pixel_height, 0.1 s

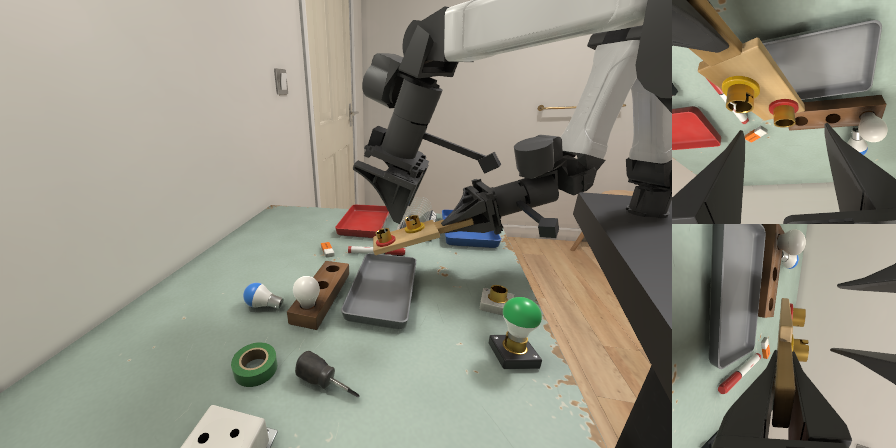R 195 232 525, -95 30 9, -30 -95 5, 12. L 109 188 512, -28 93 22, -42 9 -90, 71. Camera 357, -2 38 92, 100 5 0

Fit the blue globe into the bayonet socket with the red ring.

R445215141488478487490 L377211167508502506485
